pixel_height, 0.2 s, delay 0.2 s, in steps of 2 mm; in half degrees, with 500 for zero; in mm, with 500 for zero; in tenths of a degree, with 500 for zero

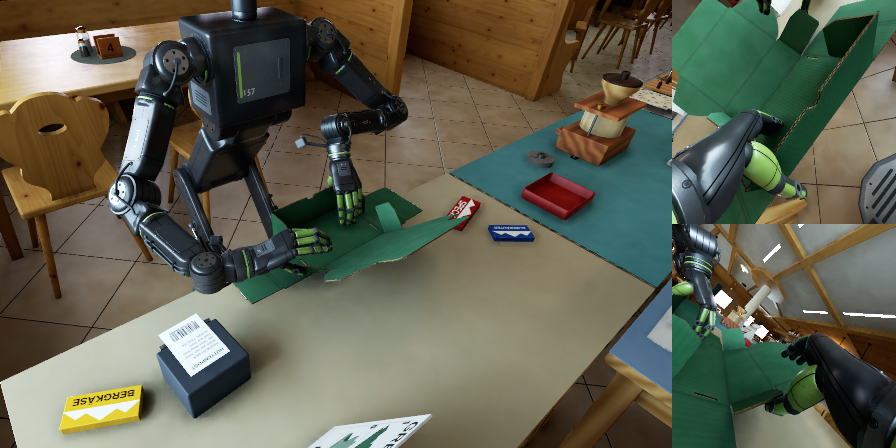R -15 647 709, 76 59 27, 53 -81 26, 74, tips 15 5 125, 21 91 126, 4 96 125, -13 93 122, -27 95 107. L 47 717 990, -1 100 4, -32 -4 95, 96, tips 16 8 123, 21 -106 124, 4 -105 126, -13 -107 122, -28 -104 102. Base. Camera 1517, 4 62 79, 100 -6 0

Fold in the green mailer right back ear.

R313240440489473515477t501522499i499490500m500493500r500497500l500497501 L336208396505500502488t500500500m500511502r500500500l500500500 B500500500
